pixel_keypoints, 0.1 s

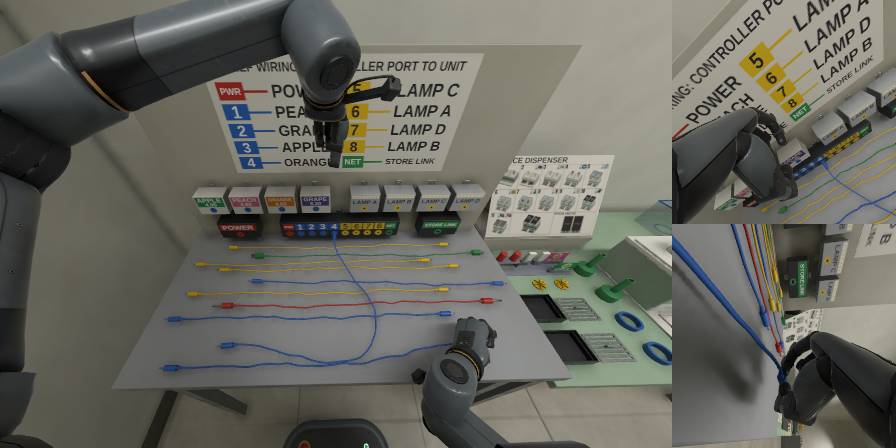R 354 287 537, 76 47 44, 21 -83 51, 1, tips 17 33 107, 25 56 109, 6 45 63, -14 43 56. L -1 -137 471, 0 72 70, 3 70 -71, 15, tips 17 -24 108, 26 -68 109, 6 -44 75, -13 -41 67. Base. Camera 617, 0 -72 -70

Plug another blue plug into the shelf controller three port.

R613628519640653522639644515t502509496i499490494m500500501r500500500 L498307502499409496498395506t499500500i500500500m500500499r500500500 B500500500
